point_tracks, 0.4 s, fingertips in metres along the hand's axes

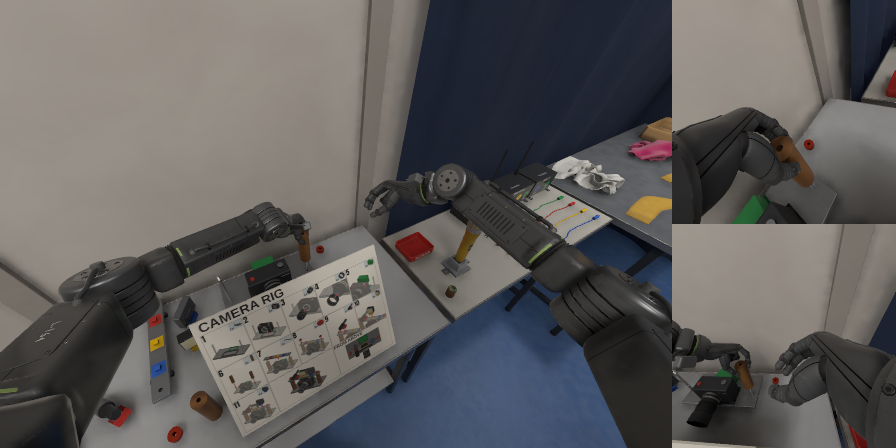R 88 -36 662, -66 64 39, -24 -67 70, 20, tips 12 23 105, 20 55 105, 5 56 105, -9 33 56, -19 34 49. L -94 40 793, 28 67 69, 2 72 -70, 24, tips 13 -21 104, 20 -56 105, 4 -59 105, -9 -35 47, -18 -35 43. Base. Camera 1556, 0 -72 -70
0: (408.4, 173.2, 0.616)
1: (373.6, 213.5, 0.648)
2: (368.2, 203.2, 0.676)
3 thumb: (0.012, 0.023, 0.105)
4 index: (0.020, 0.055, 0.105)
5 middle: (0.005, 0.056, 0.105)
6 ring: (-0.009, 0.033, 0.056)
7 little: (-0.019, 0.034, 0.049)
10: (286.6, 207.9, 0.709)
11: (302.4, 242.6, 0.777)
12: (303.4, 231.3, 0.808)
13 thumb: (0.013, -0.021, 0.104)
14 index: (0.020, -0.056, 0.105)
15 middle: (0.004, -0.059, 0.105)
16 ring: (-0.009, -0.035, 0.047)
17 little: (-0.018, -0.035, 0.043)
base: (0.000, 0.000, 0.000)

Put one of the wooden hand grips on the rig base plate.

0: (408.3, 173.1, 0.616)
1: (373.6, 213.5, 0.648)
2: (368.1, 203.2, 0.676)
3 thumb: (0.012, 0.023, 0.104)
4 index: (0.020, 0.056, 0.106)
5 middle: (0.005, 0.055, 0.105)
6 ring: (-0.009, 0.034, 0.055)
7 little: (-0.018, 0.034, 0.048)
10: (289.0, 223.4, 0.748)
11: (304.0, 253.0, 0.822)
12: (304.6, 245.6, 0.842)
13 thumb: (0.012, -0.040, 0.099)
14 index: (0.019, -0.047, 0.102)
15 middle: (0.004, -0.048, 0.100)
16 ring: (-0.009, -0.036, 0.047)
